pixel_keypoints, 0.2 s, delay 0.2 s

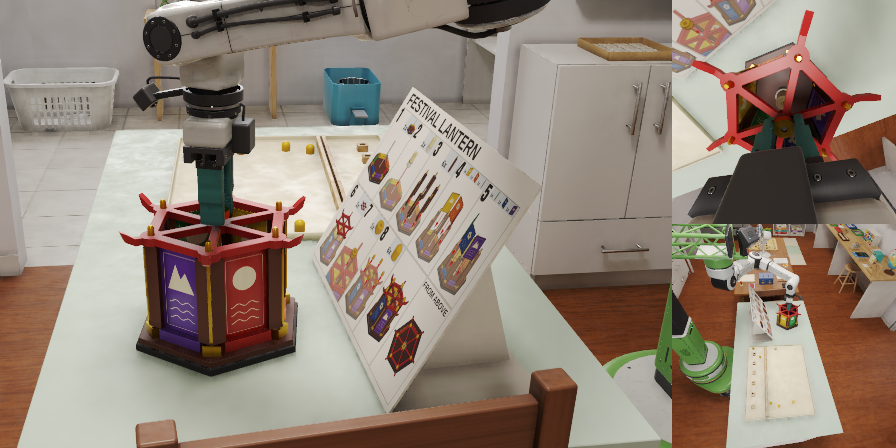R -146 -18 1022, -3 92 39, -14 38 -91, 29. Base. Camera 557, 2 -92 -39

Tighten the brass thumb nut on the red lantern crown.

R378335501388463507374491494 B500500500
